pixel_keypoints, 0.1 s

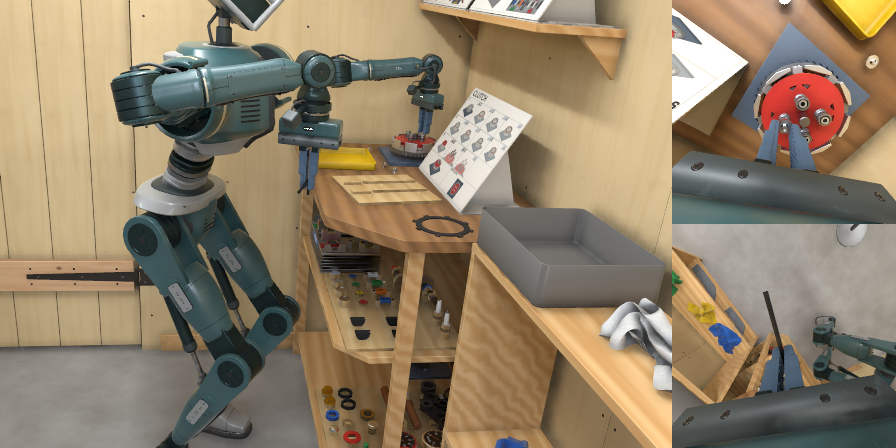R -53 -78 1228, -8 93 35, -98 -13 13, 4. L 288 -310 2144, -7 93 35, -50 -34 80, 16. Base. Camera 1388, 7 -93 -35

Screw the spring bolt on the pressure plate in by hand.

R475342500476438500466435500 L591303500581356497592359503 B500500500
